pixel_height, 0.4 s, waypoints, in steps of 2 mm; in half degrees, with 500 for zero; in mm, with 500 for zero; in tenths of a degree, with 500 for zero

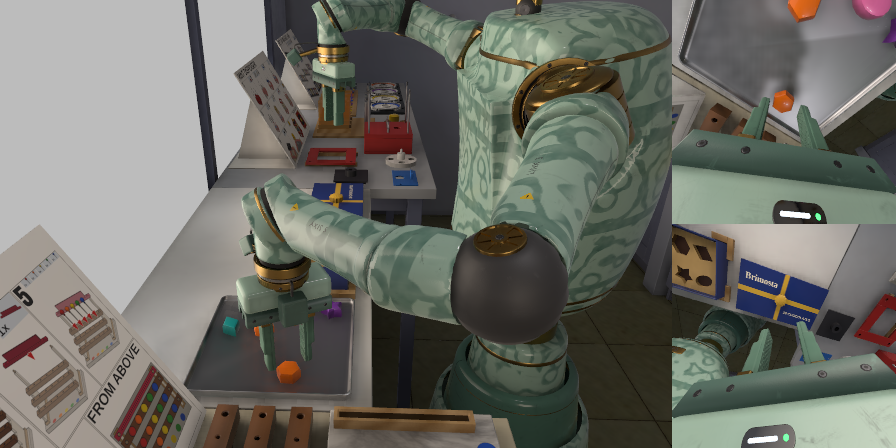R -9 295 1155, -1 100 0, -47 0 88, 36. L -70 464 564, 0 100 0, 93 0 38, 39. Base. Camera 1367, -1 43 90, 100 1 0

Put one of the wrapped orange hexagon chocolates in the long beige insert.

R333116536 L287362443500499500500 B500500500
